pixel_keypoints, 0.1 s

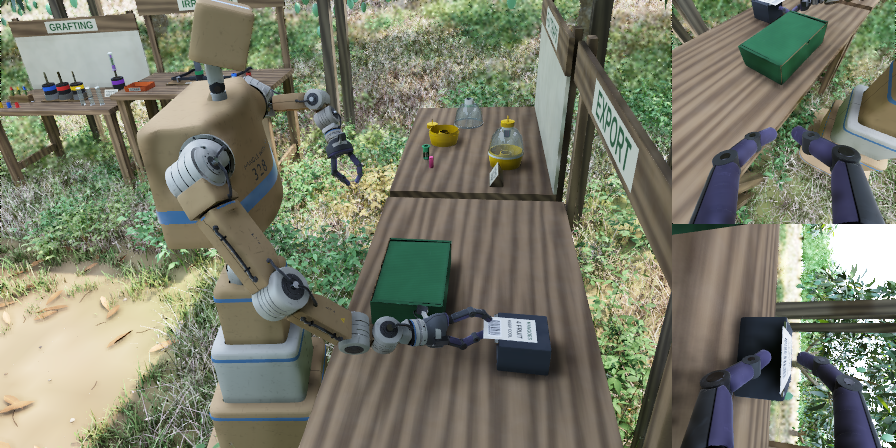R 339 236 1240, 98 -4 21, 7 -85 -52, 29, tips 0 -23 146, 0 23 147. L 52 -142 1752, 35 90 -25, -91 27 -31, 16, tips 0 17 146, 0 -16 147. Base. Camera 921, -9 -87 -49

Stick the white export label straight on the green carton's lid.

R599658500645665501651638498t500499500i500500500 L502386500509436499521430501t500499500i500500500 B500500500
